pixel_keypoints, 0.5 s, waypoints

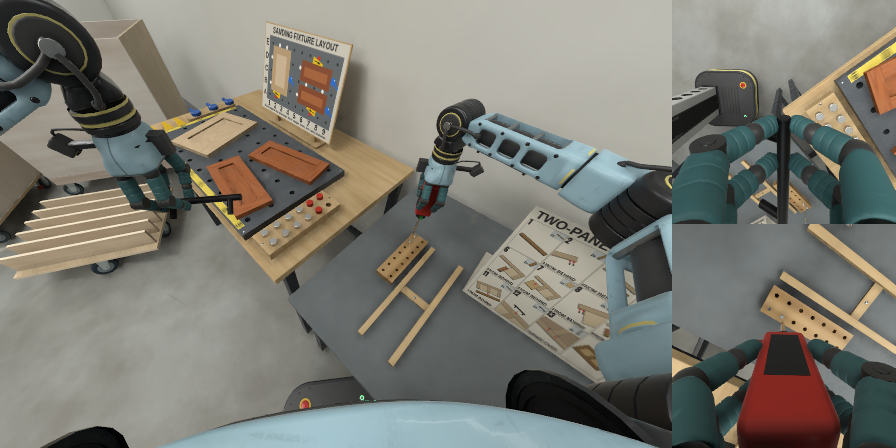R 250 -65 617, 1 65 76, -23 74 -63, 35, tips 19 -25 130, 19 26 130, -19 25 131, -19 -26 131. L -279 -41 389, 0 62 78, -12 -78 62, 5, tips 19 10 130, 19 -11 130, -19 -11 130, -19 10 130. Base. Camera 664, 0 -63 -78

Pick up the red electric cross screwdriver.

R603424542587468528587482545t500525491i500457475m500458476r500542478 L289368498341457495337469503t500477488i500538471m500539469r500463472 B500500500
